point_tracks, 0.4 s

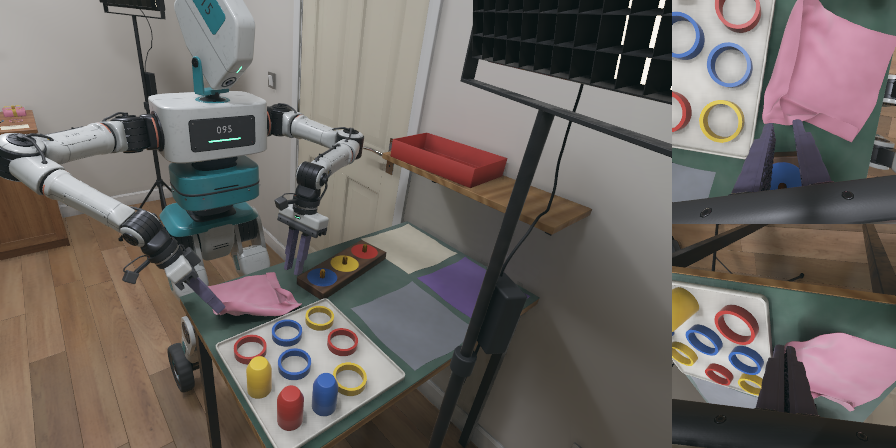R -287 199 931, 47 73 49, -49 -24 84, 2. L -115 117 1035, -21 91 35, -81 -36 46, 24. Base. Camera 723, 8 -87 -48
0: (184.0, 271.7, 0.873)
1: (217.9, 306.7, 0.922)
2: (215.9, 302.9, 0.940)
10: (300.4, 225.8, 0.993)
11: (286.5, 263.0, 1.045)
12: (298.8, 269.6, 1.025)
base: (0.000, 0.000, 0.000)

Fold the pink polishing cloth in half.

0: (181.5, 247.6, 0.852)
1: (216.4, 284.0, 0.904)
2: (214.4, 280.9, 0.921)
10: (296.7, 218.9, 0.991)
11: (282.5, 257.4, 1.038)
12: (294.5, 263.8, 1.016)
